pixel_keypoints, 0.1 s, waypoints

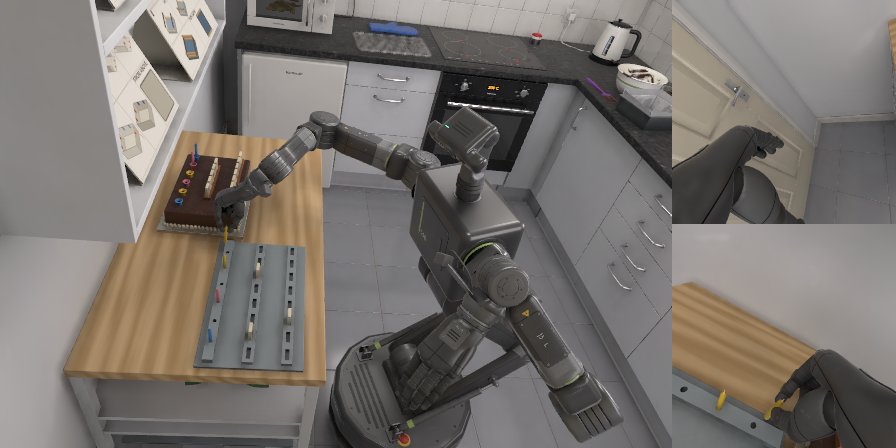R -299 11 1329, -22 86 45, -97 -16 -17, 0, tips 15 37 124, 17 55 125, 6 44 64, -10 41 57, -22 41 52. L 159 268 870, -13 75 65, 74 -36 56, 96, tips 15 12 123, 21 -106 124, 4 -106 125, -13 -107 122, -28 -104 102. Base. Camera 999, 12 -76 -64

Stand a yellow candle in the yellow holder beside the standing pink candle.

R382405521384465521373463520t501510496i501491497m500501499r500501499l500500500 L604659501607696500566748501 B500499500
